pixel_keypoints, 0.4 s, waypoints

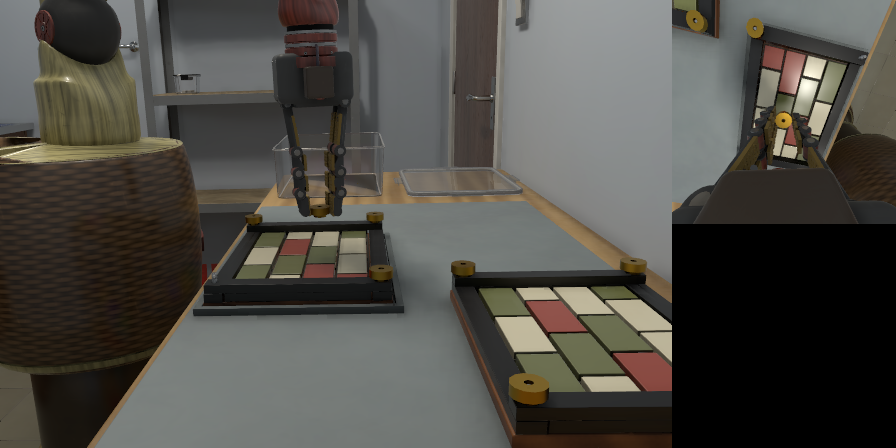R -22 -32 785, 4 97 24, -97 9 -21, 24. Camera 268, -3 -97 -24

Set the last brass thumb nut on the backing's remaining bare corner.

R409333400431488402403492402
